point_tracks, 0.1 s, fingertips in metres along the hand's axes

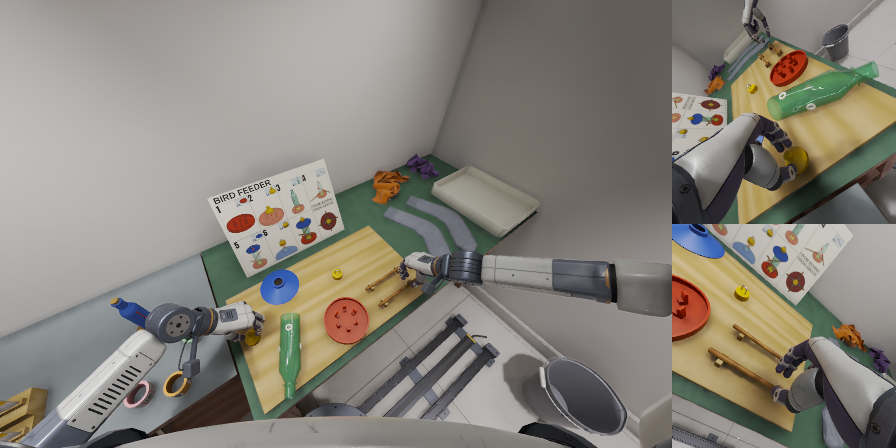R 237 179 725, 0 68 73, -55 -61 57, 20, tips 15 29 124, 24 64 125, 6 64 125, -10 40 66, -22 39 59. L -247 312 638, 0 68 73, -88 35 -33, 25, tips 15 -27 124, 24 -67 125, 6 -67 125, -10 -40 66, -22 -39 60. Base. Head -1 47. Camera 731, 0 -68 -73
0: (418.6, 257.2, 0.637)
1: (413.0, 283.1, 0.713)
2: (404.0, 273.9, 0.736)
3 thumb: (0.015, 0.029, 0.124)
4 index: (0.024, 0.064, 0.125)
5 middle: (0.006, 0.064, 0.125)
6 ring: (-0.010, 0.040, 0.066)
7 little: (-0.022, 0.039, 0.059)
10: (234.4, 316.5, 0.550)
11: (240.2, 336.7, 0.630)
12: (256.2, 328.5, 0.645)
13 thumb: (0.015, -0.027, 0.124)
14 index: (0.024, -0.067, 0.125)
15 middle: (0.006, -0.067, 0.125)
16 ring: (-0.010, -0.040, 0.066)
17 little: (-0.022, -0.039, 0.060)
base: (0.000, 0.000, 0.000)
head: (-0.011, 0.819)

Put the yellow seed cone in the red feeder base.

0: (418.6, 257.3, 0.637)
1: (413.0, 283.1, 0.713)
2: (404.0, 274.0, 0.736)
5 middle: (0.007, 0.064, 0.125)
6 ring: (-0.010, 0.040, 0.067)
7 little: (-0.021, 0.039, 0.060)
10: (234.4, 316.5, 0.550)
11: (241.3, 336.1, 0.631)
12: (255.1, 329.1, 0.644)
13 thumb: (0.015, -0.032, 0.124)
14 index: (0.024, -0.062, 0.125)
15 middle: (0.006, -0.062, 0.125)
17 little: (-0.021, -0.040, 0.060)
head: (-0.009, 0.820)
